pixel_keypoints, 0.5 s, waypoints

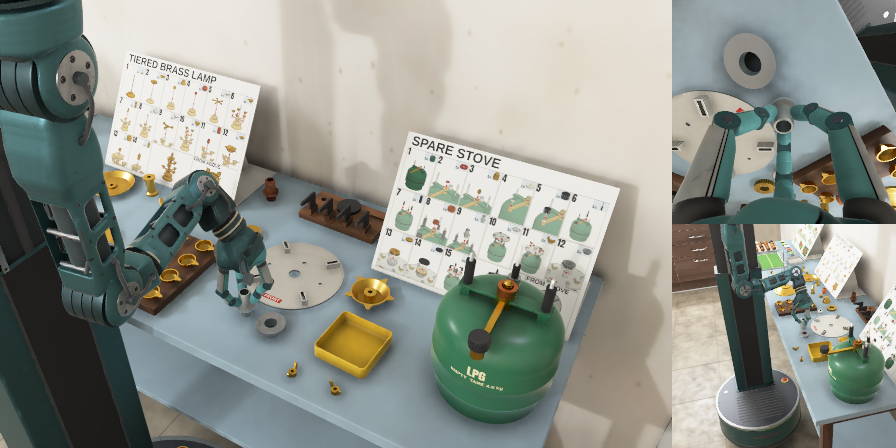R -178 139 1267, -1 80 60, -97 -15 19, 19, tips 0 -18 153, 15 9 152, -15 9 153. Base. Camera 928, 0 -80 -61

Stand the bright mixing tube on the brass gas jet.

R404523491415598493404595490t500506498i493496496m508495496 B500500500
